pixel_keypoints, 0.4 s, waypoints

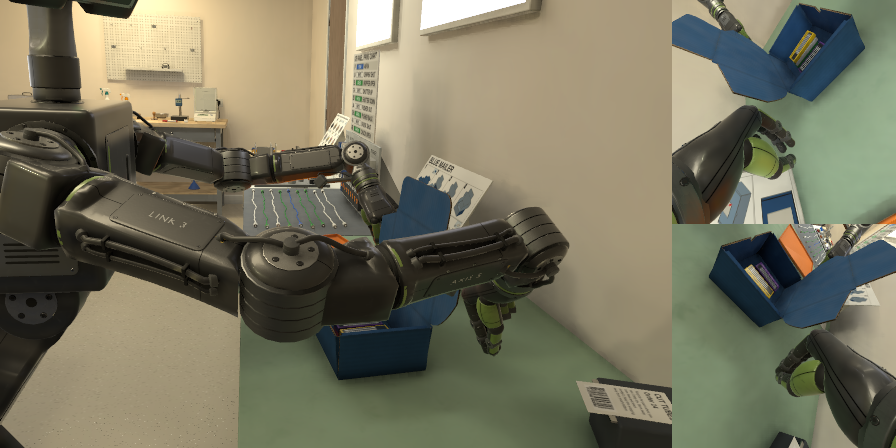R 224 178 775, 20 92 32, -27 -26 93, 0, tips 14 44 123, 18 51 126, 5 47 124, -10 43 56, -22 42 51. L 106 53 1225, 23 92 31, -26 -25 93, 8, tips 15 -32 125, 24 -55 126, 6 -55 126, -10 -40 66, -22 -39 60. Base. Camera 473, 4 -96 -26

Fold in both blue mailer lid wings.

R635567514650680513642671513t504527486i502483493m499489493r500500500l500500500 L533462491541533488545538494t500491500i500505500m500504499r500500500l501500500
